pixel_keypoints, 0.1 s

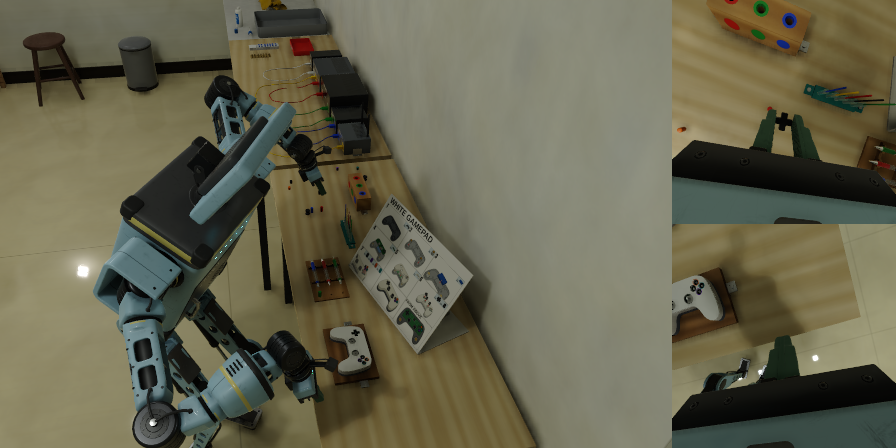R -44 432 1416, 33 70 64, 12 64 -76, 0. L -53 -128 2079, 34 65 68, 30 61 -73, 23. Base. Camera 1364, 2 -77 -64

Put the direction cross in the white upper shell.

R464717500 L483407481496447483493439480 B500500500
